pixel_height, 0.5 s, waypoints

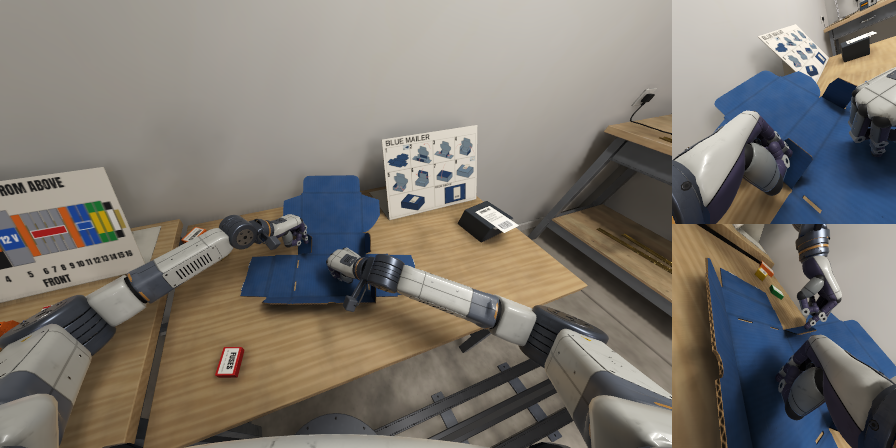R -2 600 379, -14 96 23, -75 -26 61, 0, tips 21 44 80, 17 47 124, 6 43 74, -10 40 66, -23 38 60. L -102 548 473, 39 92 10, -52 31 -80, 0, tips 21 -44 80, 17 -48 125, 6 -43 75, -10 -40 66, -22 -39 59. Base. Head 0 45. Camera 616, 0 71 71, 100 0 0

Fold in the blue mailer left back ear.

R335276007499500499500t500500500i499507502m500500500r500500500l500500500 L276231087478479481500t500501500i500501500m500500500r500500501l500500500 B500500500 E496499
